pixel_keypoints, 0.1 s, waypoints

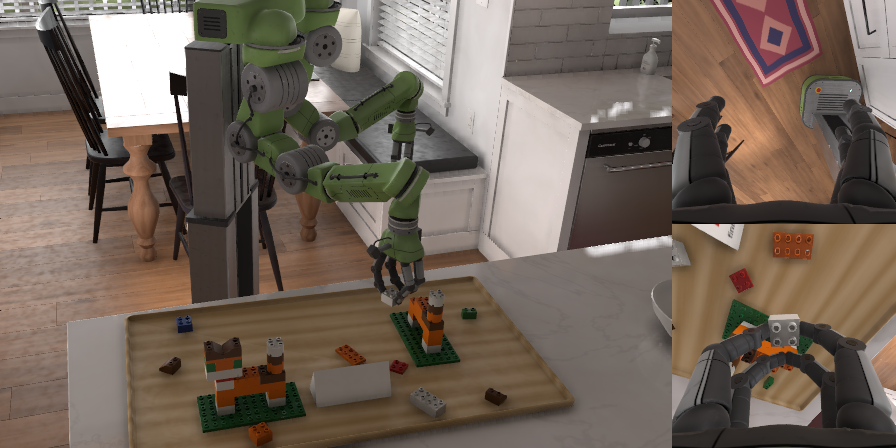R 129 142 1598, -3 89 45, -67 -35 65, 24, tips 18 -19 145, 18 21 146, -18 6 140, -18 -3 140. L 202 -179 2353, -3 89 46, -20 44 -87, 126, tips 18 74 147, 18 -74 147, -18 -74 147, -18 74 147. Base. Camera 982, 3 -89 -46

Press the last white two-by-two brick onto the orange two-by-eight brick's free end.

R573508514576585519562580507t500535480i500453470m500472481r500528480 L567357500561426500567399500 B500500500
